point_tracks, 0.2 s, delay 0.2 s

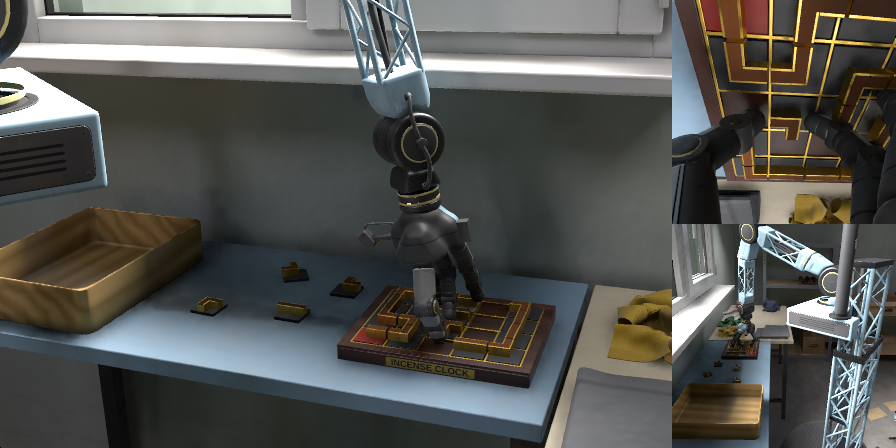R 158 141 1329, 21 94 29, 35 -34 87, 38, tips 0 -31 176, 30 95 176, 0 31 178, -30 98 176. Camera 624, -3 -94 -33
0: (427.2, 242.6, 1.295)
1: (436.7, 326.4, 1.304)
2: (446.4, 309.4, 1.354)
3: (0.000, -0.031, 0.176)
4: (0.030, 0.095, 0.176)
5: (0.000, 0.031, 0.178)
6: (-0.030, 0.098, 0.176)

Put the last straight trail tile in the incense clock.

0: (420.0, 229.5, 1.296)
1: (428.8, 313.5, 1.305)
2: (439.0, 297.4, 1.355)
3: (0.000, -0.032, 0.176)
4: (0.030, 0.100, 0.173)
5: (0.000, 0.030, 0.178)
6: (-0.030, 0.103, 0.173)
